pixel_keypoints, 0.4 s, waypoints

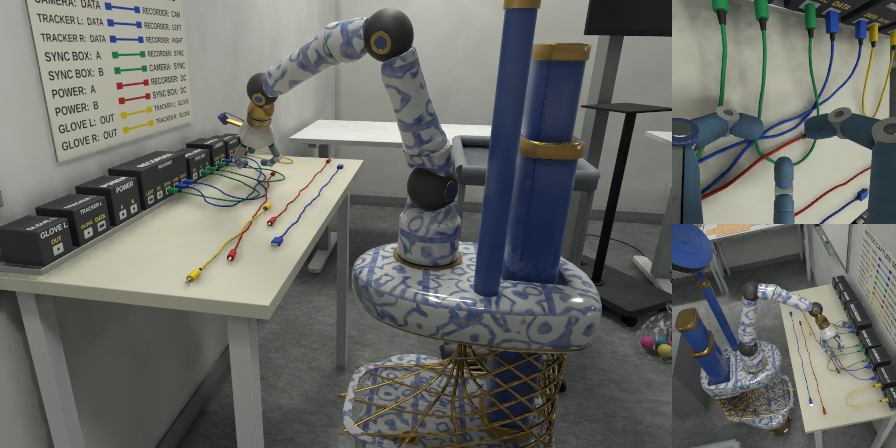R -223 -171 1310, -23 54 81, 69 -50 52, 40, tips 0 -28 133, 24 14 133, -24 14 133. Base. Camera 1156, 1 -94 -35

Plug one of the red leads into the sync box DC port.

R429363541423416543445404533t500502500i498499500m502499500
